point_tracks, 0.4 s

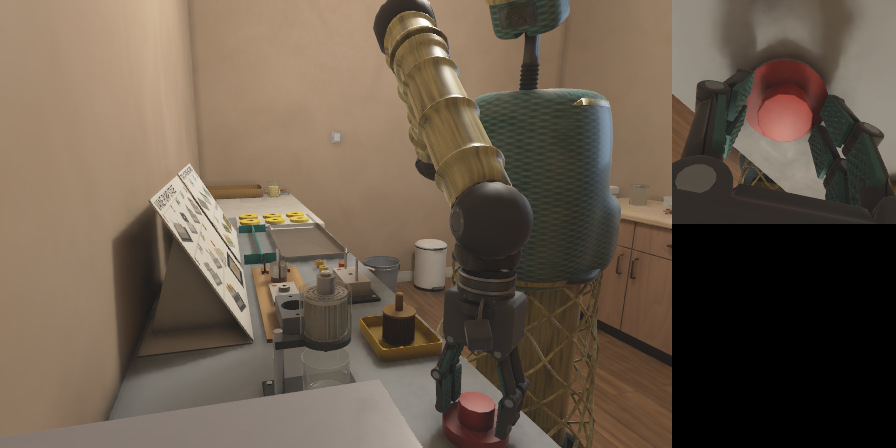R 175 222 526, 0 98 21, -76 -13 63, 62. Base. Camera 365, 0 -98 -21
0: (482.9, 311.8, 0.501)
1: (510.4, 416.5, 0.500)
2: (445.4, 389.9, 0.552)
base: (0.000, 0.000, 0.000)

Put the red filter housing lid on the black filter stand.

0: (482.8, 313.1, 0.502)
1: (510.2, 417.7, 0.501)
2: (445.4, 391.2, 0.552)
